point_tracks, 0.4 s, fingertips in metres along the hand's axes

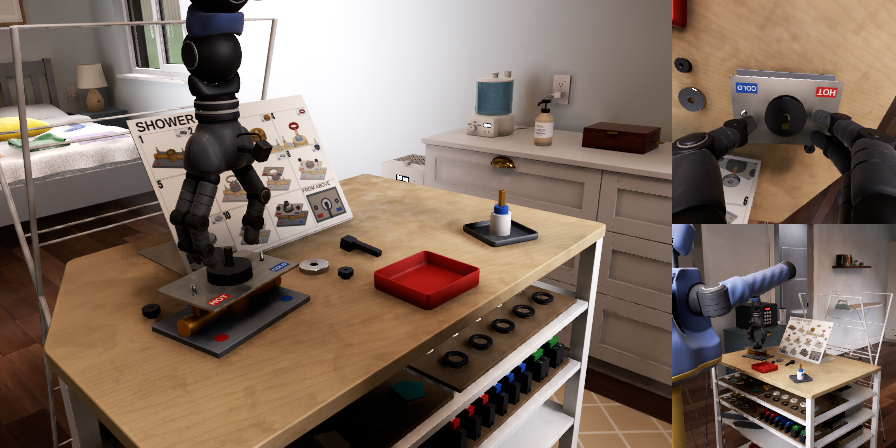R -157 25 844, 2 94 33, -58 28 -77, 70, tips 0 -47 177, 15 46 178, -15 46 178. Camera 420, -4 -94 -33
0: (220.6, 159.9, 0.805)
1: (249.0, 231.4, 0.879)
2: (204.4, 250.2, 0.809)
3 thumb: (0.000, -0.047, 0.177)
4 index: (0.015, 0.046, 0.178)
5 middle: (-0.015, 0.046, 0.178)

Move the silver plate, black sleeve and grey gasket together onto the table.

0: (219.3, 163.5, 0.807)
1: (248.4, 234.3, 0.881)
2: (203.6, 253.6, 0.812)
